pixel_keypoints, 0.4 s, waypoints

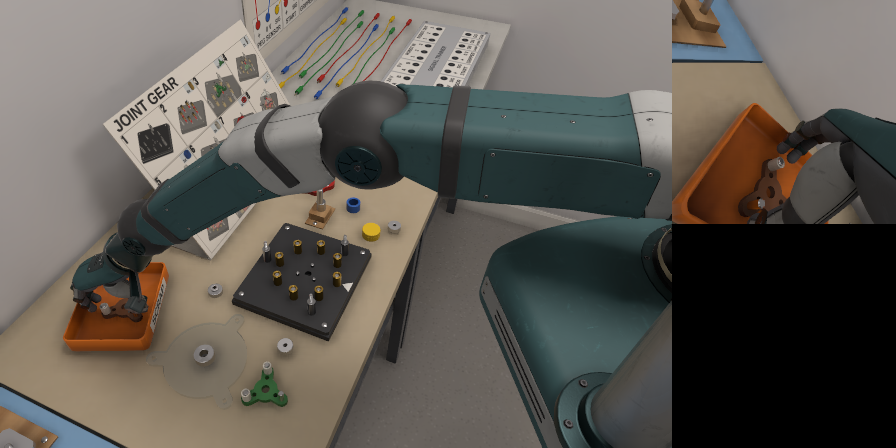R -362 132 836, 1 61 80, -99 -9 8, 69, tips 15 5 124, 24 89 126, 6 88 126. Base. Camera 733, 1 -70 -72

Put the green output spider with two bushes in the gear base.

R254546462312611467256603467t500499500i500500500m500500500 B500500500
